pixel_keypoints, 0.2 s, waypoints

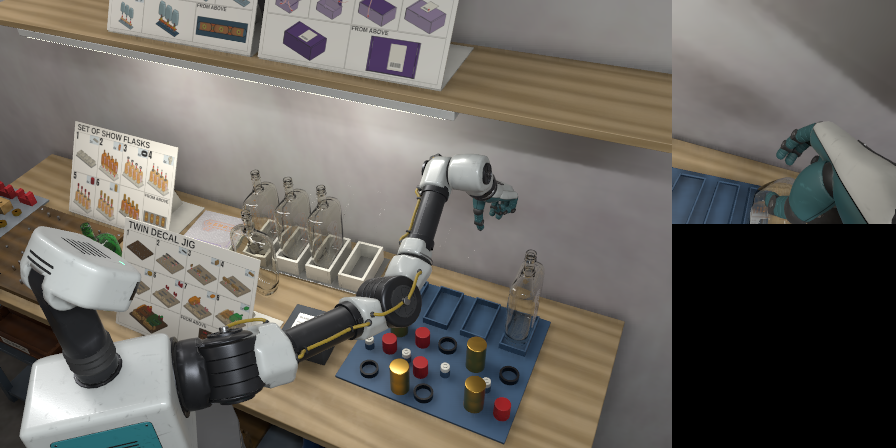R 347 -12 1509, 8 76 64, 71 -50 50, 42, tips 15 18 124, 24 75 125, 7 76 125, -10 40 66, -22 39 59. Base. Camera 1328, -8 -76 -65

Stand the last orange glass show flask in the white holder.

R679442480664517481683496481t500500500i500499500m500500500r500500500l500500500 B500500500
